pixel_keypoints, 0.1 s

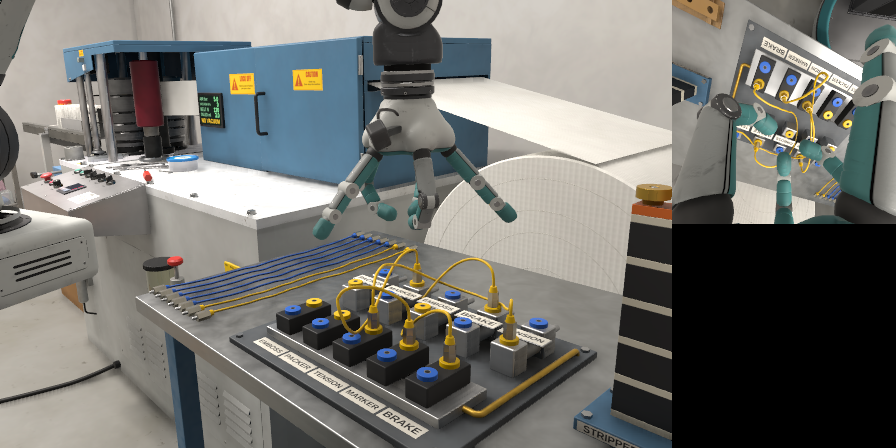R 86 1 681, 4 97 26, -20 -25 95, 36, tips 0 -26 130, 111 -36 130, 16 21 130, -16 22 131, -110 -36 132. Base. Camera 1189, -3 -97 -26

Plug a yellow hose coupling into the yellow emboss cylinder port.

R571348499580509496563490502t500496503i502500498m501501501r499501501l497499497 B500500500
